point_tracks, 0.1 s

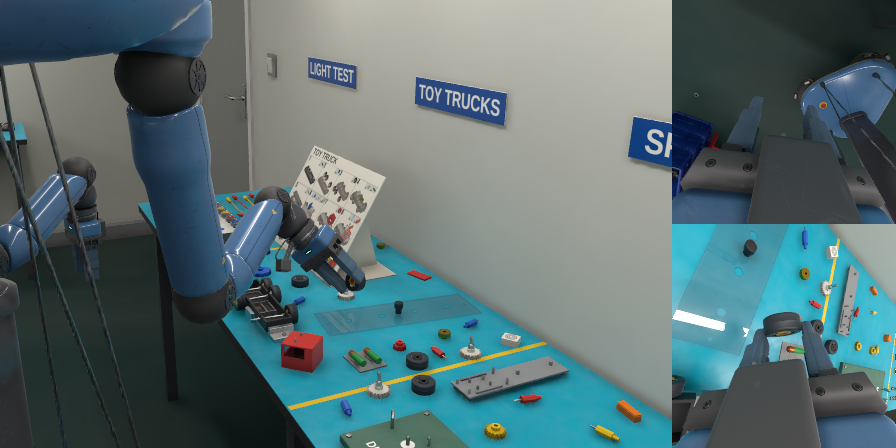R 28 117 1405, 69 70 20, 63 -44 -64, 42. L -556 105 1523, -1 95 31, 63 25 -73, 52. Base. Camera 668, 1 -95 -31
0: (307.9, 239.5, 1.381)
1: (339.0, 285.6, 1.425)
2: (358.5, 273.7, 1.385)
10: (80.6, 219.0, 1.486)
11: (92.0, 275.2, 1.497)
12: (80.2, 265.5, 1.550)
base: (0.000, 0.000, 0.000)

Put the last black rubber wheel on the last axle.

0: (283.6, 239.2, 1.384)
1: (316.8, 281.4, 1.435)
2: (331.8, 274.8, 1.397)
10: (80.5, 219.0, 1.486)
11: (91.9, 275.1, 1.496)
12: (80.1, 265.5, 1.549)
